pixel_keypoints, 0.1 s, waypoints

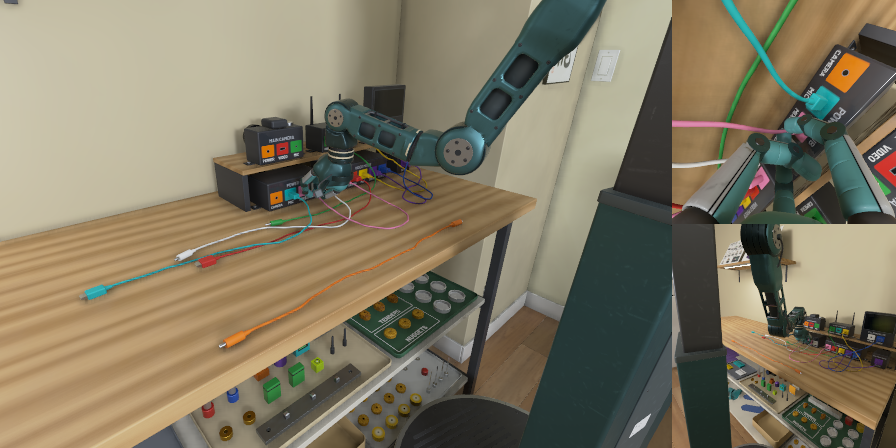R -59 -77 970, -47 43 77, -48 -86 19, 15, tips 0 29 106, 8 5 149, -8 5 150. Base. Camera 370, 1 -91 -42

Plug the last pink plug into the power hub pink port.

R497416501479462501472442502t500500500i481489487m518489487 B500500500
